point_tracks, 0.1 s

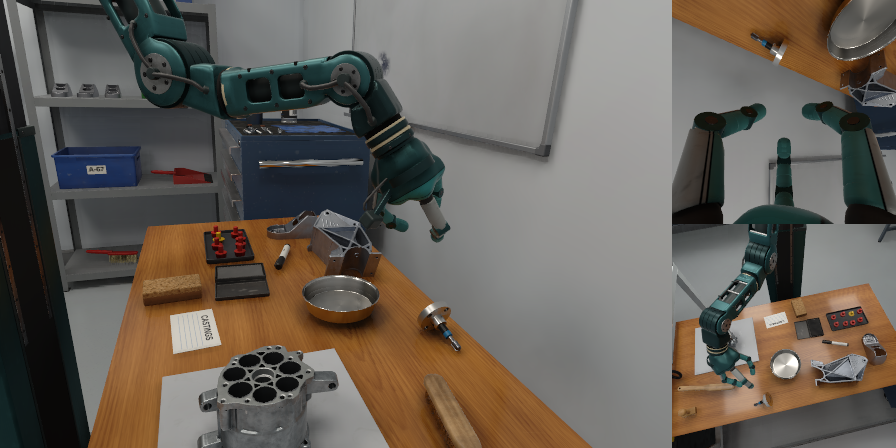R 135 -6 659, 37 58 73, -41 -61 68, 50, tips 0 -33 152, 29 17 153, -29 17 153. Base. Camera 427, 3 -95 -31
0: (403.4, 166.6, 0.571)
1: (435.6, 233.2, 0.635)
2: (410.9, 206.0, 0.683)
3: (0.000, -0.033, 0.152)
4: (0.029, 0.017, 0.153)
5: (-0.029, 0.017, 0.153)
base: (0.000, 0.000, 0.000)

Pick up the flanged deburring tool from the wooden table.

0: (402.8, 166.1, 0.570)
1: (435.4, 232.9, 0.633)
2: (410.5, 205.5, 0.681)
3: (0.000, -0.034, 0.153)
4: (0.029, 0.016, 0.152)
5: (-0.029, 0.016, 0.152)
base: (0.003, 0.000, 0.018)
